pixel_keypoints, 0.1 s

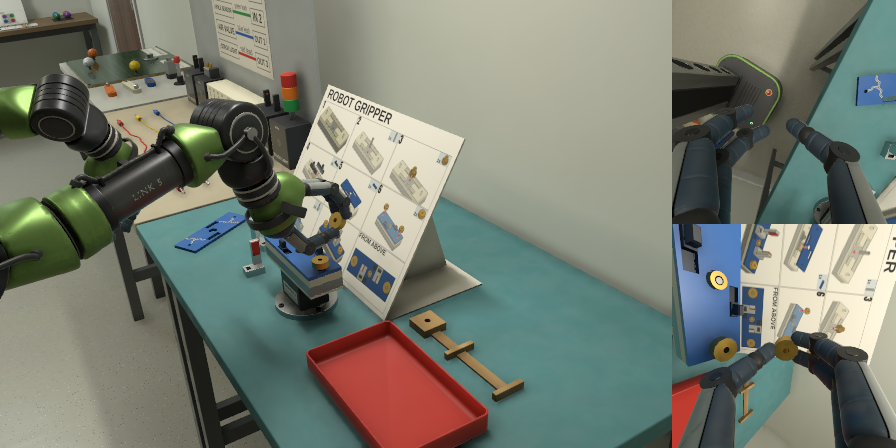R -2 -3 946, 67 20 71, 30 -96 -1, 15, tips 0 -16 145, 12 16 146, -12 15 146. L -367 3 1087, -7 87 50, 69 -31 65, 25, tips 0 11 146, 12 -40 147, -12 -23 147. Base. Camera 584, -7 -89 -45

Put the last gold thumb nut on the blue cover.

R439463501488500511489480516t500513495i500489496m500490496 L277405500295496499273507502t500500500i500500500m500501501
